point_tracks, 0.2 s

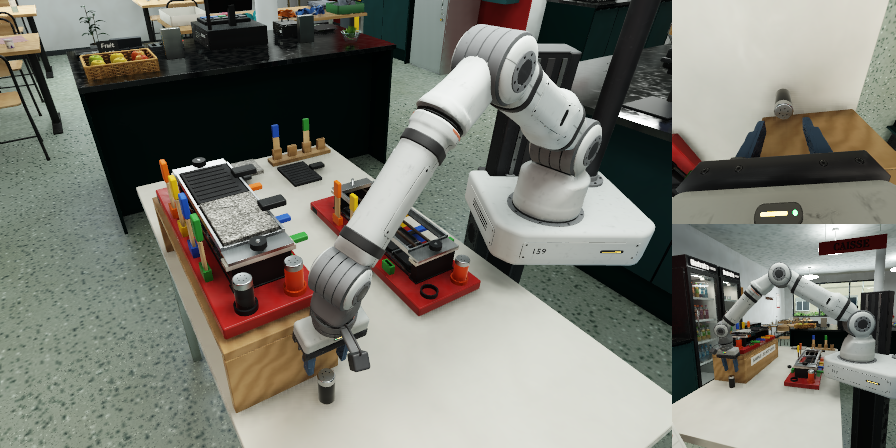R -18 233 760, -11 71 69, -87 27 -41, 53. Base. Camera 719, 0 -83 -56
0: (331.5, 319.4, 0.677)
1: (342.8, 350.5, 0.775)
2: (305.6, 367.1, 0.745)
base: (0.000, 0.000, 0.000)

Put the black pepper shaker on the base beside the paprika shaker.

0: (331.9, 335.4, 0.692)
1: (343.3, 363.8, 0.790)
2: (306.8, 380.8, 0.760)
